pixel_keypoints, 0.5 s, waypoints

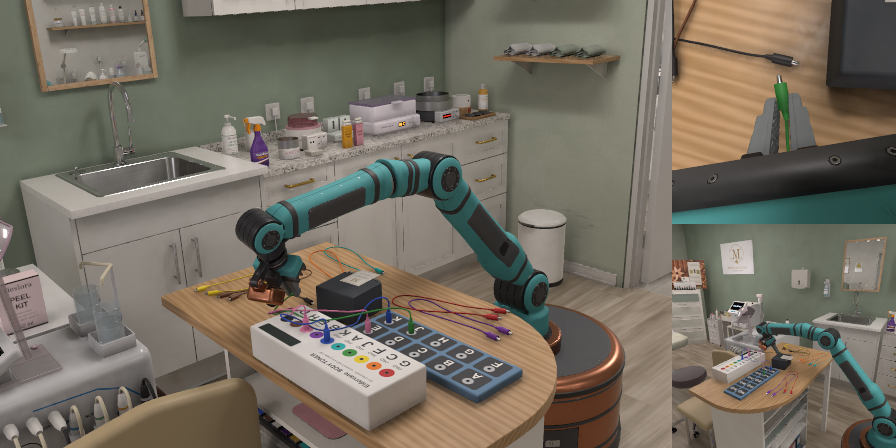R -105 162 1665, 28 65 70, 89 9 -44, 12. Base. Camera 740, -6 -95 -32

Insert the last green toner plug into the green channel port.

R464514465469582444476585446 B500500500
